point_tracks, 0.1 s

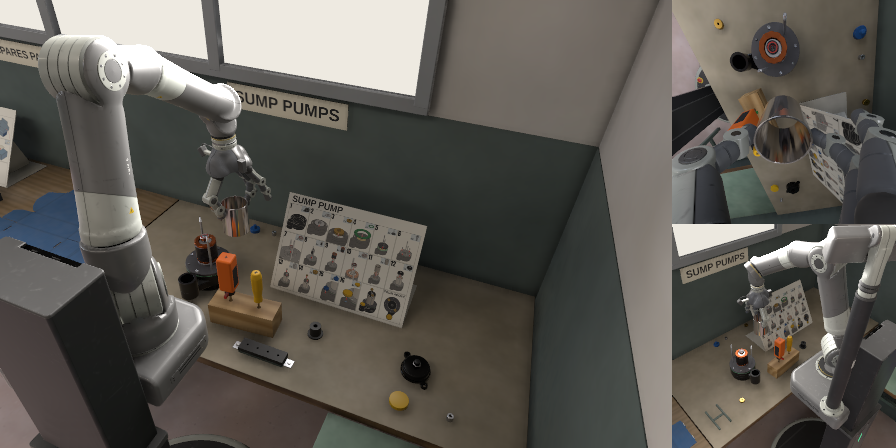R -274 -50 1266, 1 83 56, 62 -45 64, 65, tips 0 -46 174, 30 96 176, 0 42 175, -30 95 176. Base. Camera 1029, 4 -81 -59
0: (227.1, 164.4, 1.198)
1: (221.1, 211.2, 1.238)
2: (245.2, 197.9, 1.293)
3: (0.000, -0.046, 0.174)
4: (0.030, 0.096, 0.176)
5: (0.000, 0.042, 0.175)
6: (-0.030, 0.095, 0.176)
base: (0.000, 0.000, 0.000)

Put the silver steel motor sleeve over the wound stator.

0: (207.9, 157.0, 1.214)
1: (204.4, 202.2, 1.259)
2: (224.8, 191.7, 1.304)
3: (0.000, -0.031, 0.171)
5: (0.000, 0.022, 0.171)
